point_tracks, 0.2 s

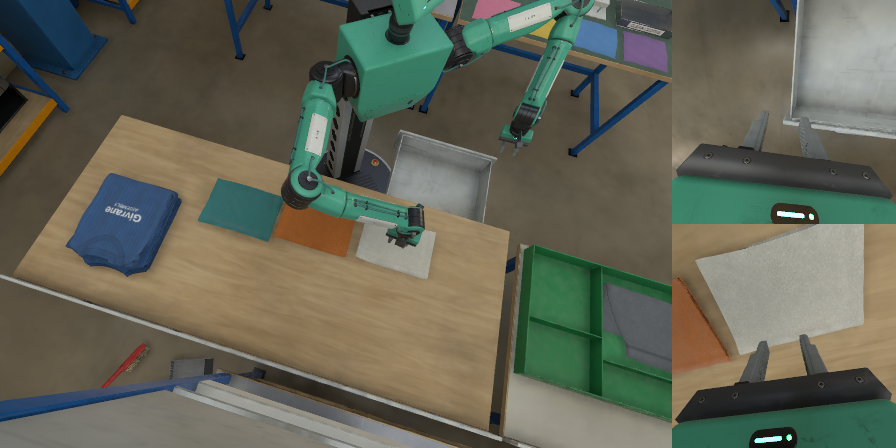R 226 68 1274, -8 37 92, 93 37 -7, 43. L 728 -309 1456, 11 46 88, -90 -33 29, 42. Base. Camera 2123, 8 -37 -93
0: (404.6, 229.9, 1.163)
1: (388.2, 238.3, 1.276)
2: (404.0, 244.5, 1.271)
10: (516.9, 130.3, 1.350)
11: (499.4, 148.1, 1.465)
12: (514.6, 152.0, 1.447)
base: (0.000, 0.000, 0.000)

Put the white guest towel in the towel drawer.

0: (404.6, 229.8, 1.162)
1: (388.2, 238.2, 1.276)
2: (404.1, 244.5, 1.271)
10: (514.5, 129.3, 1.356)
11: (496.6, 148.2, 1.467)
12: (512.0, 151.1, 1.453)
